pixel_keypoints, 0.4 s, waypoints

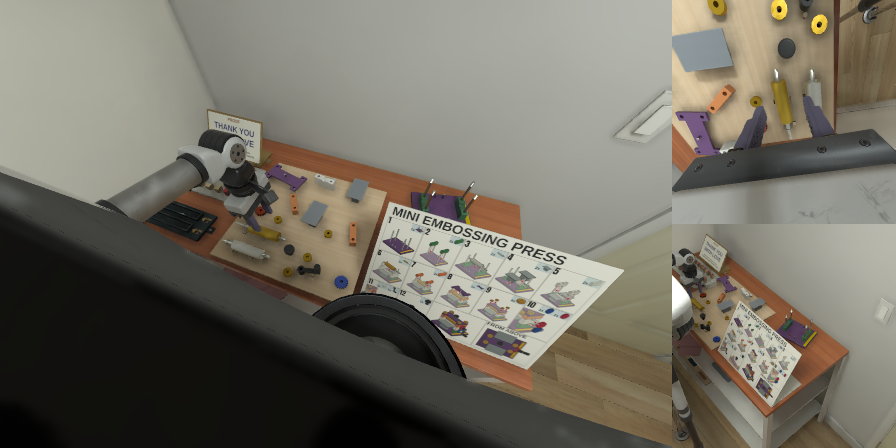R -200 -15 619, 6 56 82, -33 79 -52, 52. Base. Head 22 56. Camera 641, 0 -56 -83

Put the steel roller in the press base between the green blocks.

R388486572411508560397538562 B500500500
